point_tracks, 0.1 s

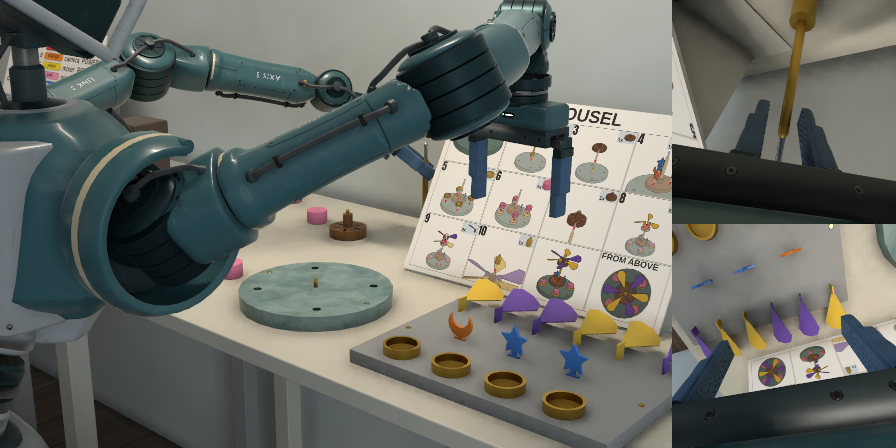R 224 -33 1192, 1 96 29, -67 -21 71, 110. L 151 -92 1614, 77 60 21, -3 -29 96, 30. Base. Camera 496, -1 -96 -29
0: (519.9, 99.9, 1.157)
1: (559.8, 206.4, 1.146)
2: (475.0, 186.8, 1.238)
10: (370.3, 123.6, 1.589)
11: (423.5, 164.5, 1.638)
12: (426.9, 171.7, 1.590)
base: (0.000, 0.000, 0.000)

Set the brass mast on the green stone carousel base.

0: (519.9, 100.0, 1.157)
1: (559.8, 206.5, 1.146)
2: (475.0, 186.8, 1.238)
10: (370.3, 125.1, 1.590)
11: (423.5, 165.9, 1.638)
12: (426.9, 173.2, 1.590)
